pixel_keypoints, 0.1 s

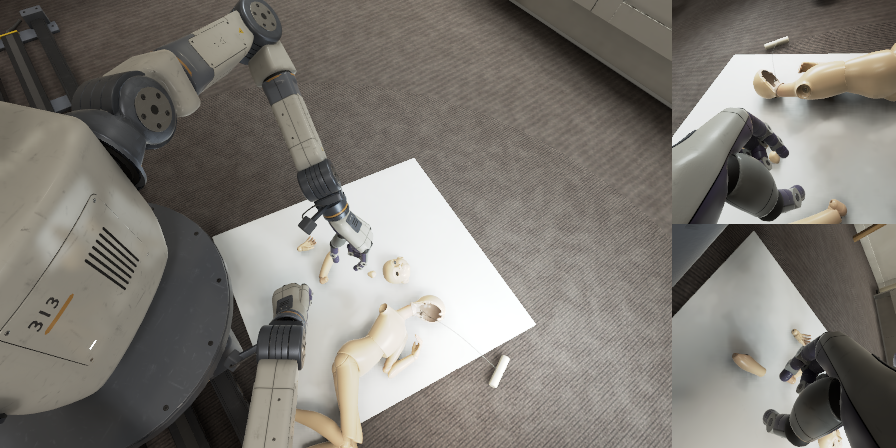R -79 193 829, 28 39 88, -33 -82 47, 22, tips 15 21 124, 15 72 126, 6 44 72, -10 40 62, -21 39 58. L 25 89 879, -17 66 73, -93 -36 11, 20, tips 15 -22 125, 15 -71 126, 6 -43 72, -10 -40 63, -22 -39 57. Base. Camera 908, 3 -48 -88

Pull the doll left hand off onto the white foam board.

R452634456480664457476640455t500500500i500500500m500500502r500500503l500500502 L542528448520569458534577461t500500500i500500500m500500501r500500502l500500501
